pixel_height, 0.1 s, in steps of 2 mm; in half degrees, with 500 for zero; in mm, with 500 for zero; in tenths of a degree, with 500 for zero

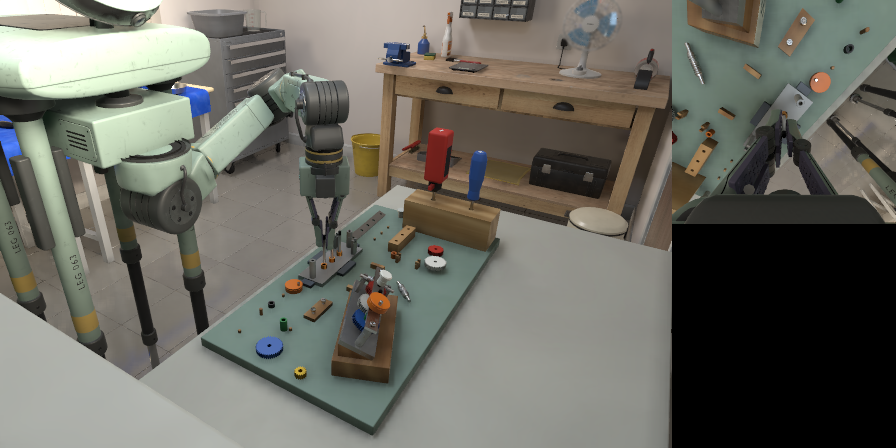R -17 436 766, 0 100 0, -100 0 -7, 5. Base. Camera 1384, 0 47 88, 100 -1 0

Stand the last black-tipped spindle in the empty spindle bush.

R323237473500500500495
